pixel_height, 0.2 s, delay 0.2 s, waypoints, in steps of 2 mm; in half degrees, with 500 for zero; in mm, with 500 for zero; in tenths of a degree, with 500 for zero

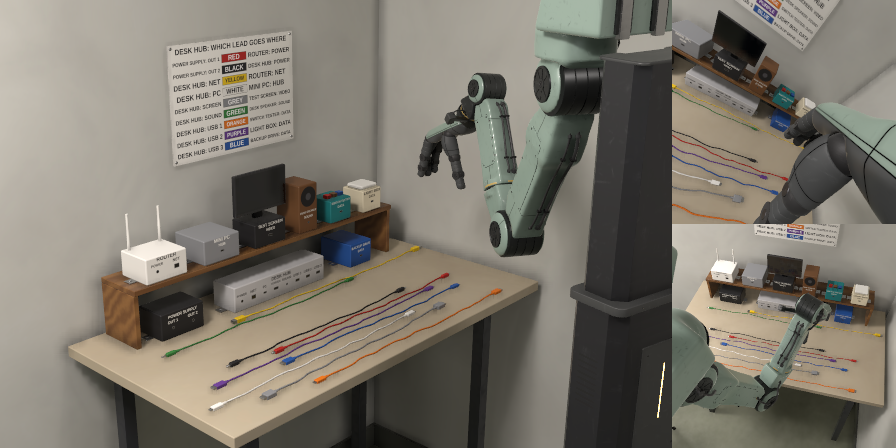R 256 612 2191, 0 100 0, -56 0 83, 115, tips 19 -13 148, 27 125 149, 5 126 150, -16 126 145. Base. Camera 1760, 0 32 95, 100 0 0

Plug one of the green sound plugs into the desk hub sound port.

R441175574500500500482i495500500m501448482r500451492
